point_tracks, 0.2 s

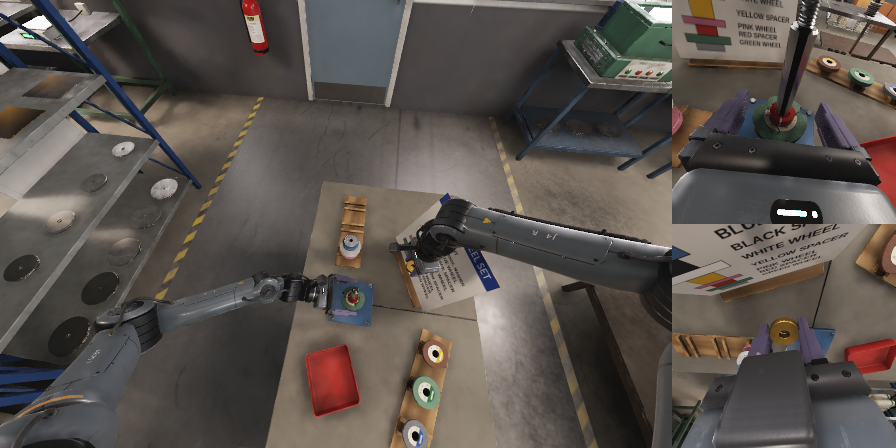R 241 133 700, 0 49 87, 13 87 -48, 39. L 53 241 740, 94 22 27, -6 87 -48, 94. Base. Camera 858, 0 -49 -87
0: (425.6, 250.9, 0.596)
1: (409.4, 256.6, 0.715)
2: (414.9, 274.6, 0.686)
10: (316.1, 290.9, 0.707)
11: (350.5, 314.4, 0.712)
12: (351.5, 278.8, 0.767)
base: (0.000, 0.000, 0.000)

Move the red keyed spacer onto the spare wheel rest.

0: (425.7, 250.7, 0.595)
1: (409.8, 257.9, 0.712)
2: (414.4, 272.9, 0.688)
10: (316.1, 290.7, 0.707)
11: (350.7, 307.5, 0.722)
12: (351.3, 284.5, 0.758)
